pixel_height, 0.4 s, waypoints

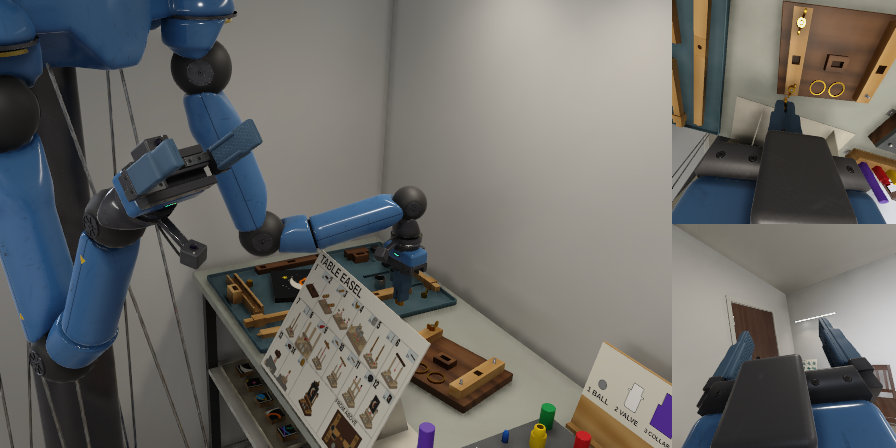R -119 213 681, 62 -59 -51, -64 0 -77, 94. L 173 771 1393, -1 100 1, 61 1 -79, 3. Base. Camera 943, 1 40 92, 100 -3 0

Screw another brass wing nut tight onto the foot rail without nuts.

R210145731 L444341123499476499498 B500500500
